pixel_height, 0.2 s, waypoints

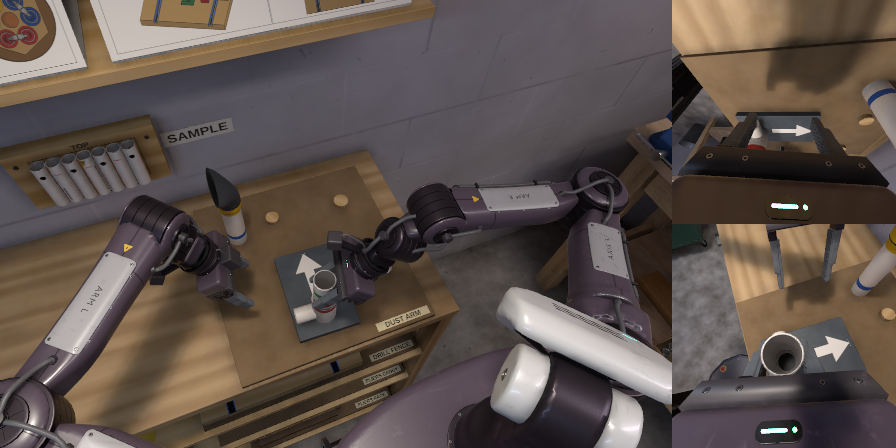R -6 793 385, -63 77 -7, -12 -1 99, 41. L -150 819 414, 43 90 9, -21 0 98, 78. Base. Camera 921, 3 83 56, 100 -3 0

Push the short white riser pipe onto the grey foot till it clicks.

R319294113500500498490 L244282101 B500500500
